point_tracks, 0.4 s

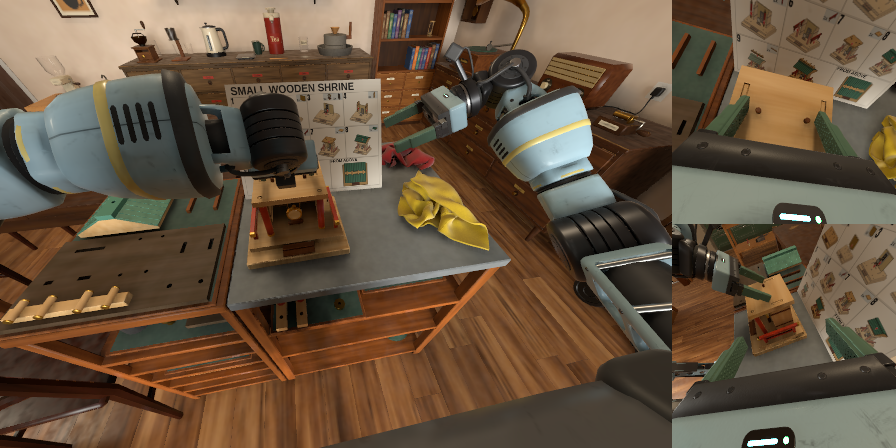R 124 -193 473, -90 32 31, -2 -71 70, 110. L -104 -109 478, -14 -1 99, 98 -14 14, 92. Base. Head -10 46. Camera 1233, 0 -69 -72
0: (453.8, 103.8, 0.436)
1: (400.6, 145.9, 0.428)
2: (388.1, 119.6, 0.519)
10: (280.7, 155.7, 0.359)
11: (312.1, 168.9, 0.486)
12: (259.1, 174.8, 0.470)
base: (0.000, 0.000, 0.000)
head: (-0.175, 0.803)

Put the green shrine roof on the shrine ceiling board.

0: (453.9, 103.8, 0.436)
1: (400.6, 145.9, 0.427)
2: (388.1, 119.5, 0.519)
10: (244.2, 135.2, 0.342)
11: (284.9, 155.1, 0.468)
12: (232.6, 160.3, 0.453)
